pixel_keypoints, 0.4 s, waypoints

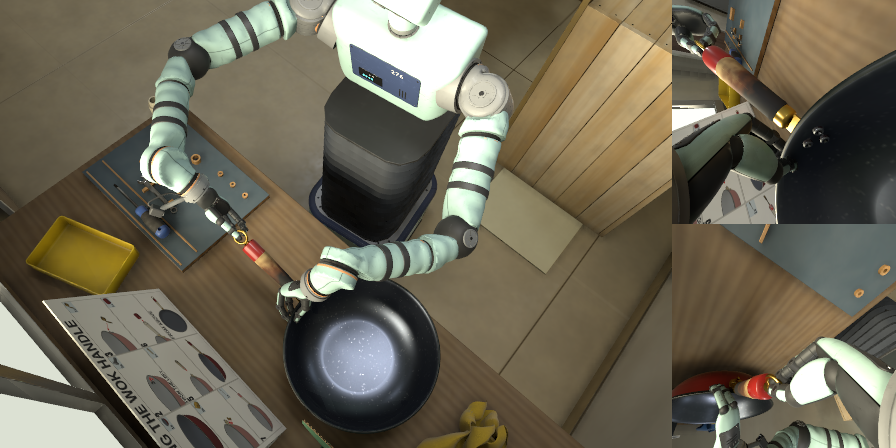R -204 22 1004, 65 74 -17, 27 -2 96, 0, tips 14 32 104, 17 42 105, 3 42 104. L -87 195 999, -8 85 52, 88 31 -37, 0, tips 13 -34 103, 18 -43 105, 4 -44 104. Base. Camera 1070, 6 -44 -90

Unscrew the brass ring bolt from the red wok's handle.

R360463493403509497402518498t501516494i499490496m501495498 L460568499463640498453632501t508459468i497528480m500519486 B500500500
